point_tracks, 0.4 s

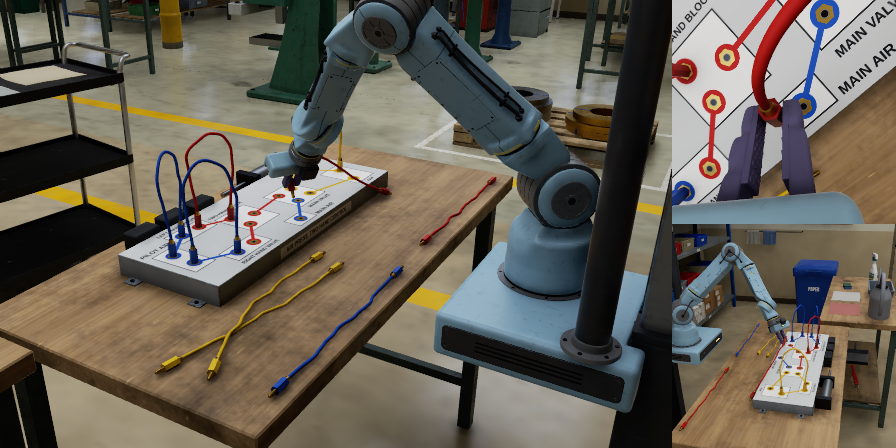R -88 -93 1523, -27 53 80, 88 -20 43, 14. Base. Camera 685, 1 -91 -42
0: (307.3, 144.5, 1.427)
1: (286.5, 180.6, 1.516)
2: (301.0, 177.9, 1.530)
base: (0.000, 0.000, 0.000)

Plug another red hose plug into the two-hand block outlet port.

0: (293.3, 154.5, 1.437)
1: (268.3, 181.8, 1.530)
2: (276.3, 179.9, 1.540)
